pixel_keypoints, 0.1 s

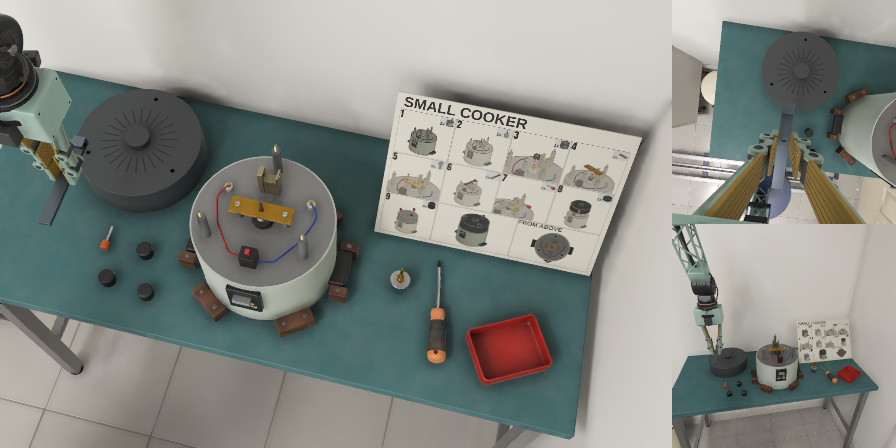R -462 -94 1331, 2 43 90, 97 21 -12, 21. Base. Camera 2141, 0 -44 -90

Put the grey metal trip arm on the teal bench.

R188373529207424526217428528 B500500500
